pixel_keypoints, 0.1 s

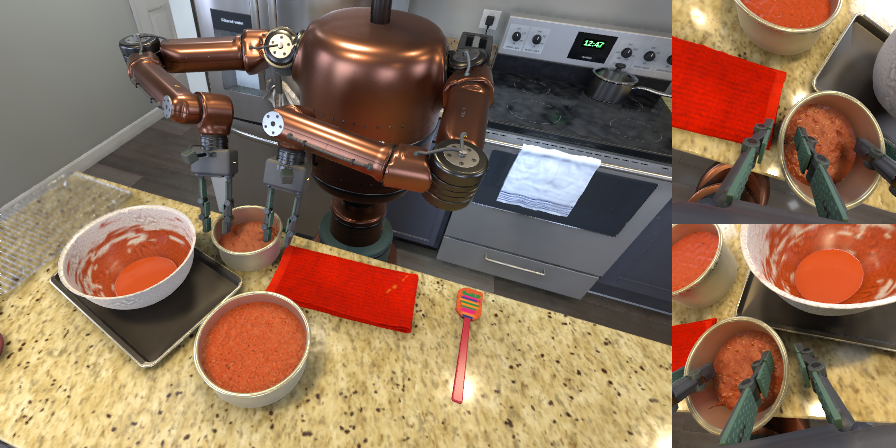R -293 -1 903, -5 97 24, -99 -8 10, 37. L -140 27 886, -20 92 33, -96 -25 12, 37. Camera 712, 4 -72 -70

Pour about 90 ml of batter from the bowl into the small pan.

R378419493391494493369492493 L449437490
